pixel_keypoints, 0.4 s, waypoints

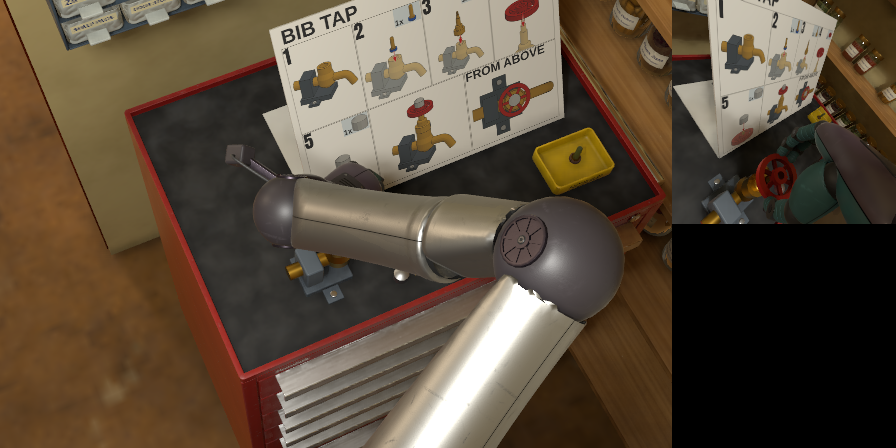R 7 -10 1272, -4 43 90, 66 -67 35, 50, tips 15 15 124, 24 80 126, 6 80 125, -10 43 56, -22 42 51. Base. Camera 1300, 4 -43 -90

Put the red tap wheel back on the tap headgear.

R508427508490514510518470506t501522496i499489499m500488498r500500500l500500500 B500500500
